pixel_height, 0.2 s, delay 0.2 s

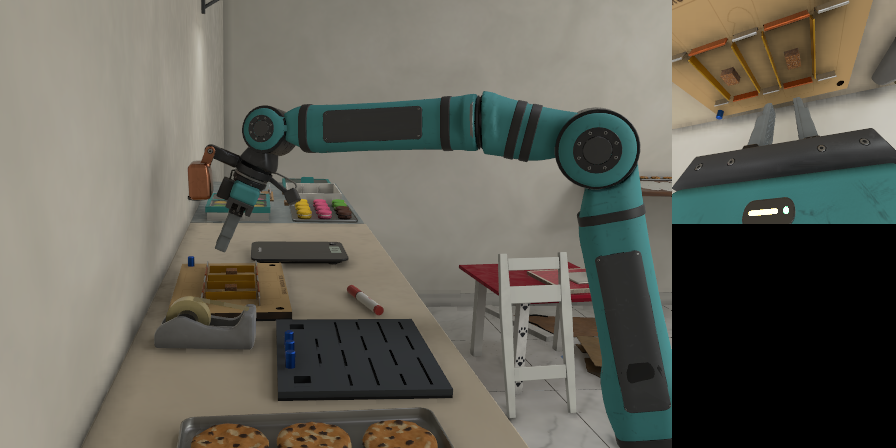R -201 296 1224, -39 92 -4, 11 0 -99, 27. Base. Camera 404, 1 20 98, 100 -3 0

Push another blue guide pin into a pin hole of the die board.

R245255109501500483500 B500500500
